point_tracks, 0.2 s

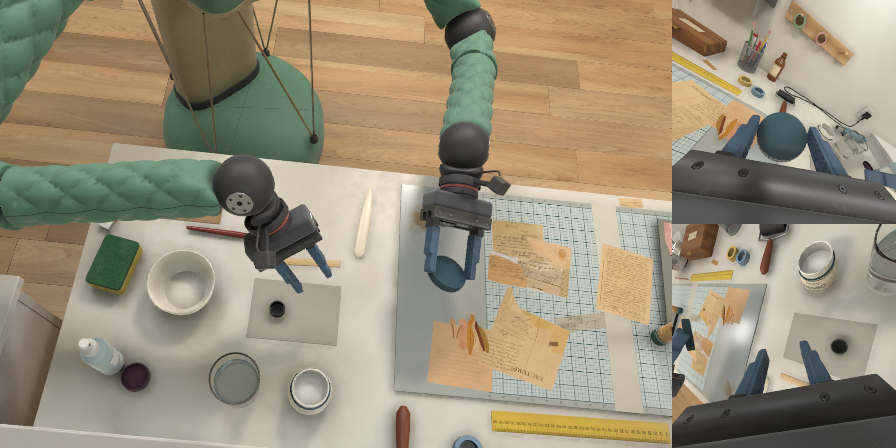R -41 87 951, 44 68 59, -88 47 11, 44. L 187 74 950, -14 98 -17, -92 -19 -35, 66. Camera 1020, 7 -41 -91
0: (273.5, 226.3, 0.880)
1: (327.0, 267.0, 0.947)
2: (293.1, 284.8, 0.954)
10: (457.2, 197.0, 0.970)
11: (426.9, 263.5, 0.935)
12: (471.0, 272.2, 0.965)

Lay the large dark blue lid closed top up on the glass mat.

0: (259.6, 229.2, 0.904)
1: (310.9, 271.9, 0.969)
2: (278.0, 291.6, 0.967)
10: (454.9, 202.7, 0.976)
11: (425.1, 271.3, 0.960)
12: (469.4, 276.1, 0.982)
